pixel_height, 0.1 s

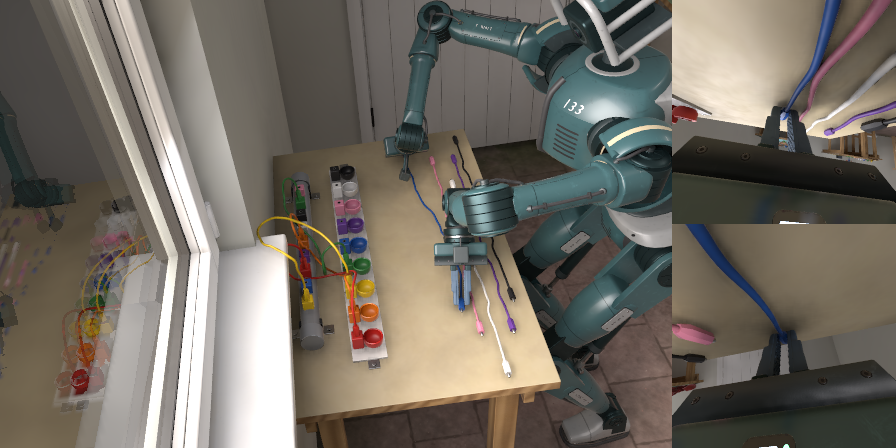R 49 1167 1563, -7 71 71, -100 0 -10, 12. L 136 1167 1016, -6 71 -70, 100 0 -9, 12. Base. Camera 1182, -8 67 74, 99 11 0

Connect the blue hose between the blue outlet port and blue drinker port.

R402148022498501501488 L460296022502498502488 B500500500
